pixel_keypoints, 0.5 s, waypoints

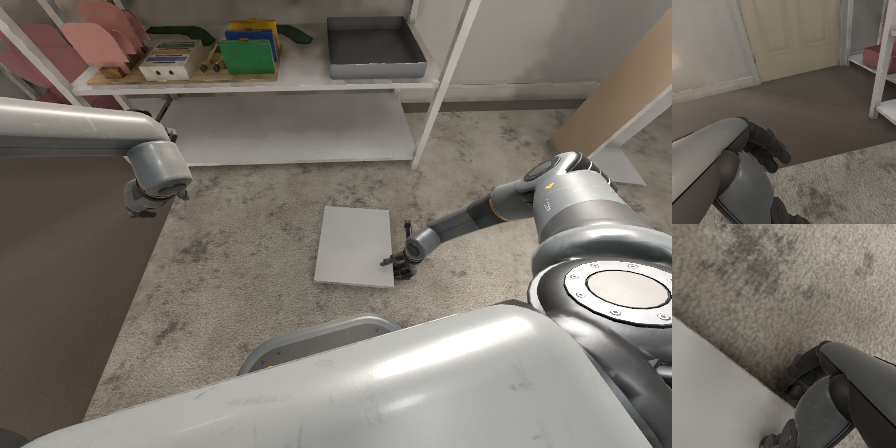R 200 156 870, -65 37 67, 76 40 51, 50, tips 17 14 124, 27 80 125, 6 81 125, -16 81 121. L -414 -61 580, -9 14 99, 98 -17 11, 60, tips 17 -8 124, 27 -85 125, 6 -85 125, -16 -85 121. Base. Head -14 57. Camera 857, 0 -54 -84

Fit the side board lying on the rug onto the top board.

R576548501540556497554566504t500500500i500500500m500500500r500500500 L294439500350458501312465499t500500500i500500500m500500500r500500500 B500500500 E499500
